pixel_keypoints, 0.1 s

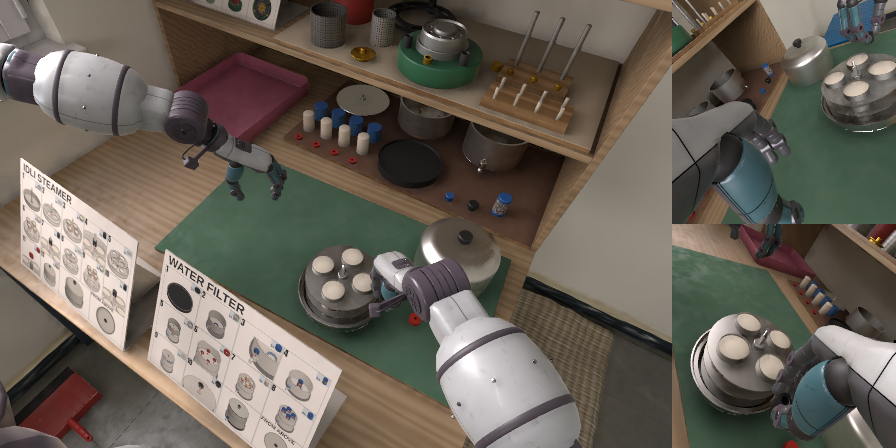R 107 159 876, -4 64 77, -21 -76 62, 11, tips 22 41 153, 33 72 154, 9 73 154. L -197 -79 1006, -3 63 78, -98 13 -14, 63, tips 21 -16 153, 34 -100 155, 9 -100 155. Base. Camera 926, 3 -63 -77

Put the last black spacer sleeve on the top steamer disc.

R537530504532584508530573500t500506498i500498499m500495498 L414397505402455504438448506t500500500i500500500m500501500 B500500500
